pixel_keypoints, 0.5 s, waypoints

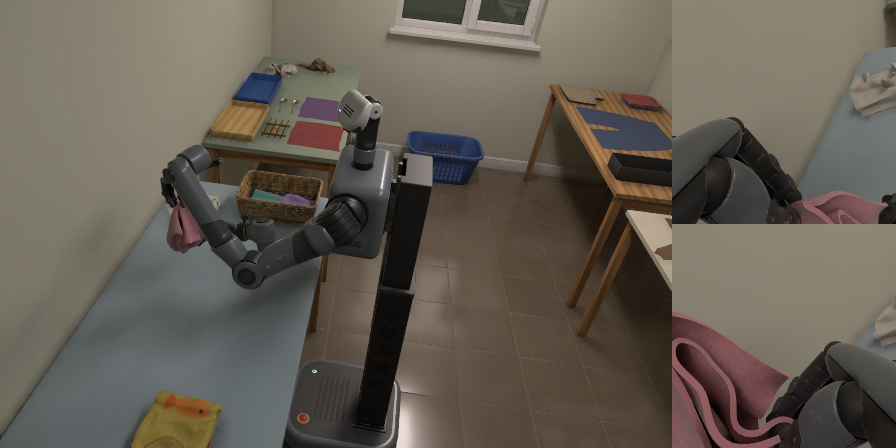R -456 45 1794, -83 46 -32, -54 -52 66, 0, tips 15 37 124, 24 51 125, 6 50 125, -13 48 121. L -481 -72 1686, -9 81 58, 77 43 -47, 1, tips 15 -33 124, 24 -50 125, 6 -52 126, -13 -48 121. Base. Camera 2098, 9 -82 -57

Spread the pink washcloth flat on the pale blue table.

R394494500t505531486i498480490m500489494r499501500 L342414498351470493338458504t502515500i502475499m500477498r497473501 B500500500
